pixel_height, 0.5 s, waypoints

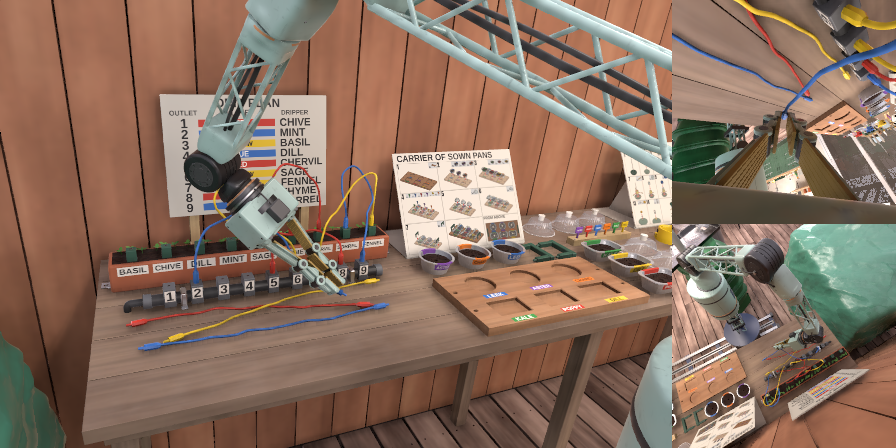R 18 503 895, 73 68 -9, 47 -40 79, 11. Base. Camera 602, 2 38 92, 100 -6 0

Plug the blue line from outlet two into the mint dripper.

R296255138564487526489 B500500500
